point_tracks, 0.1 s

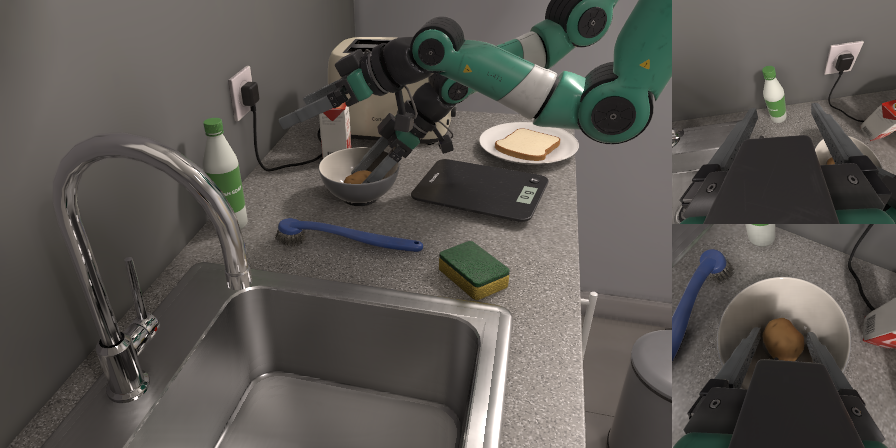R 45 -80 1124, -62 67 40, -4 -54 84, 68. L -56 -179 943, -79 26 56, 37 -52 77, 80. Base. Camera 577, -6 -84 -54
0: (401.6, 133.1, 1.076)
1: (360.6, 191.7, 1.087)
2: (357.0, 169.2, 1.161)
10: (361.8, 79.3, 0.876)
11: (312.2, 97.5, 0.981)
12: (285.6, 121.4, 0.904)
base: (0.000, 0.000, 0.000)

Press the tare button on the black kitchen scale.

0: (401.7, 133.1, 1.076)
1: (360.8, 191.7, 1.087)
2: (357.2, 169.2, 1.161)
10: (361.9, 79.3, 0.876)
11: (312.2, 97.5, 0.981)
12: (285.6, 121.4, 0.904)
